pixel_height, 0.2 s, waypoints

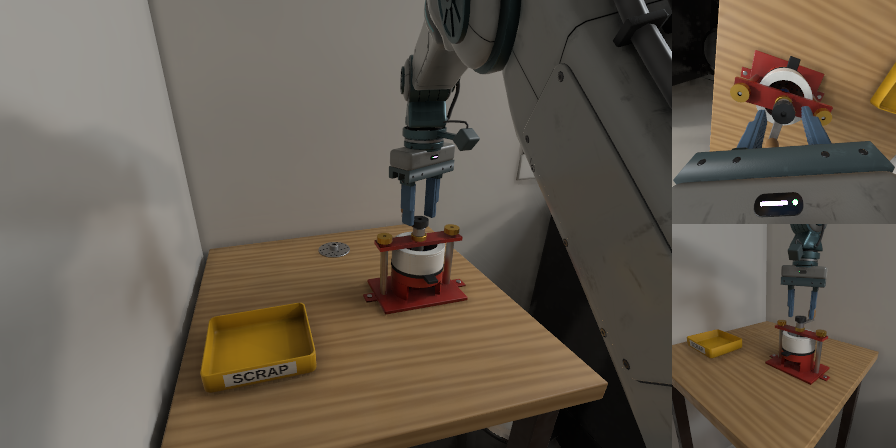R 141 242 577, 0 100 -1, -82 0 -58, 46. Camera 407, -1 41 91, 100 4 0

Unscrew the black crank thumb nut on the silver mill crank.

R418217157
